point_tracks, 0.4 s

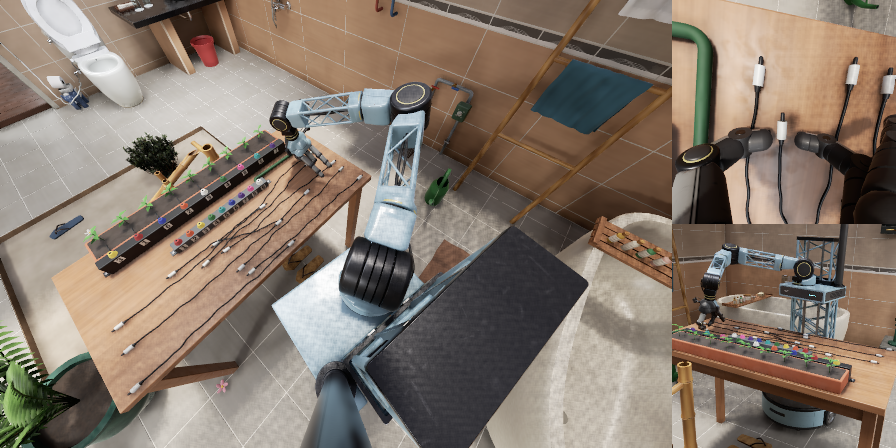R -145 -305 1097, 21 36 91, 79 48 -37, 26, tips 0 -26 158, 30 125 157, 0 23 160, -30 125 157. Base. Camera 830, 0 -49 -87
0: (296.5, 144.0, 0.988)
1: (302.0, 159.0, 1.105)
2: (308.9, 162.5, 1.088)
3: (0.000, -0.026, 0.158)
4: (0.030, 0.125, 0.157)
5: (0.000, 0.023, 0.160)
6: (-0.030, 0.125, 0.157)
base: (0.000, 0.000, 0.000)

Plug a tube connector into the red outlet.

0: (297.2, 147.6, 1.006)
1: (302.8, 162.1, 1.123)
2: (309.0, 165.3, 1.107)
3: (0.000, -0.024, 0.158)
5: (0.000, 0.023, 0.161)
6: (-0.030, 0.124, 0.157)
